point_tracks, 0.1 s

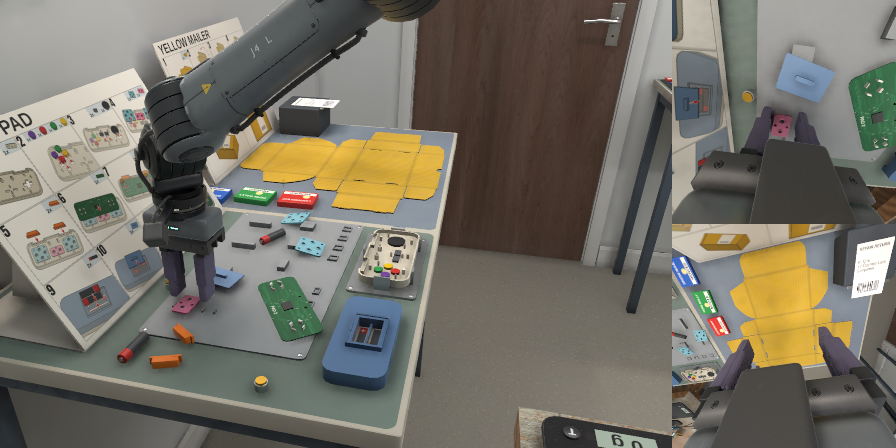R -60 -387 1241, 0 89 45, 24 -44 87, 94. L -205 90 813, 0 89 46, 96 14 -26, 36. Base. Camera 470, 0 -89 -45
0: (306.4, -15.1, 1.187)
1: (299.9, 49.2, 1.192)
2: (314.5, 40.4, 1.291)
10: (181.1, 210.3, 0.759)
11: (208.8, 289.5, 0.806)
12: (173.7, 283.0, 0.821)
base: (0.000, 0.000, 0.000)

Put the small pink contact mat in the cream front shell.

0: (306.3, -15.1, 1.187)
1: (299.8, 49.2, 1.192)
2: (314.4, 40.5, 1.291)
10: (180.9, 213.6, 0.761)
11: (208.4, 292.5, 0.809)
12: (173.5, 285.9, 0.823)
